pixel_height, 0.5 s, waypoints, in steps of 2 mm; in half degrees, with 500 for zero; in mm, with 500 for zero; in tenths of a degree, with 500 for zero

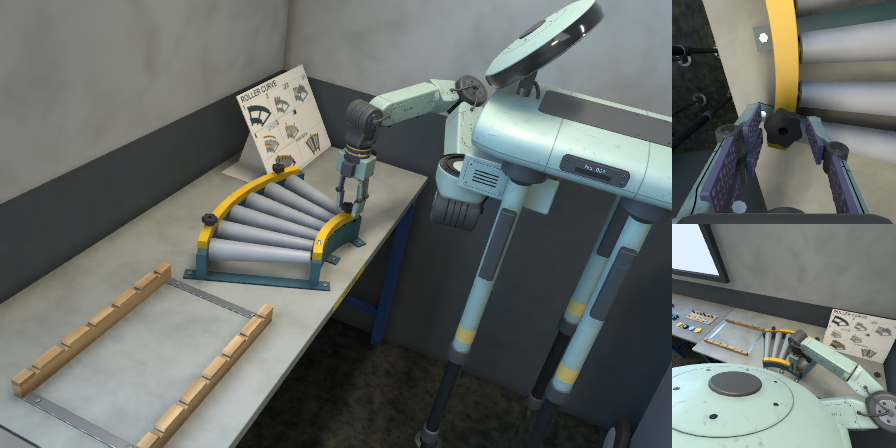R 142 765 1338, 0 100 0, -83 0 55, 44. Base. Camera 1668, 7 53 85, 99 -14 0

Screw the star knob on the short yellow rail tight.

R348203452500450500500 B500500500
